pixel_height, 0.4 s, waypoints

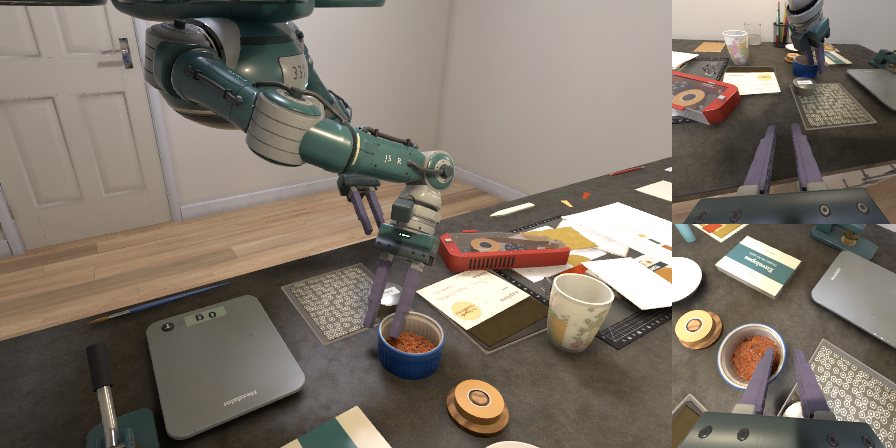R 66 392 466, -30 82 -49, -85 0 52, 29. L 78 382 743, 26 48 -84, -92 -15 -37, 22. Camera 433, 0 45 89, 100 0 0

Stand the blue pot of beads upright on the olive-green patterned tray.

R382323040500500500471 L374227051
